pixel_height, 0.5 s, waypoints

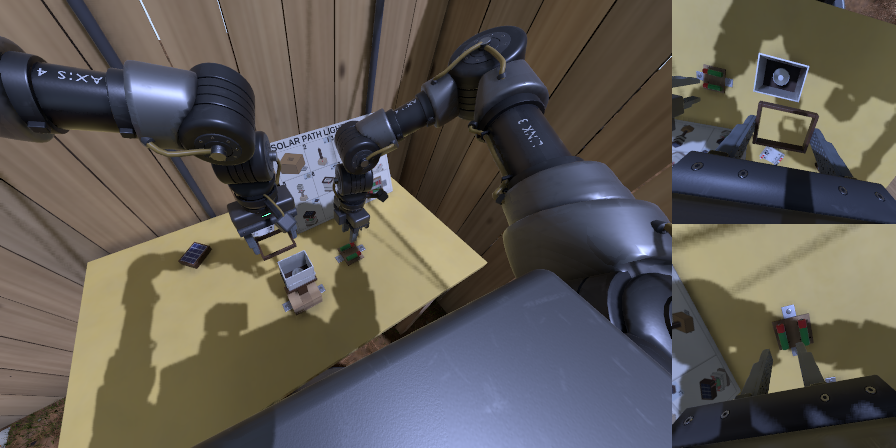R 39 536 406, 0 100 0, 49 0 -87, 34. L -134 402 286, 0 100 0, -87 0 -49, 74. Base. Camera 623, 0 77 64, 100 0 0

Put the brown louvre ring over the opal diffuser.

R348232087 L285250217497501494491 B500500500
